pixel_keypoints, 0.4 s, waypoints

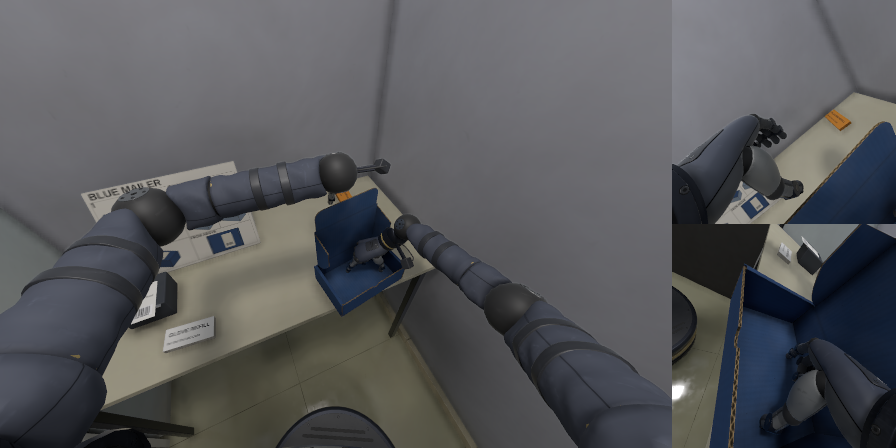R 94 151 805, 0 66 75, -100 3 -3, 65, tips 17 -8 123, 15 101 124, 6 44 74, -10 40 66, -21 39 60. L -25 -100 654, -8 44 89, 25 88 -41, 69, tips 15 -5 125, 21 -88 125, 4 -89 125, -13 -89 121, -28 -91 108. Base. Camera 703, 0 -69 -73

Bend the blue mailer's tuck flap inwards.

R531538507539567505516569506t501500500i500495502m500500501r500500500l500500500 L498398508499465505490422509t500500500i500500500m500500500r500500500l500500500
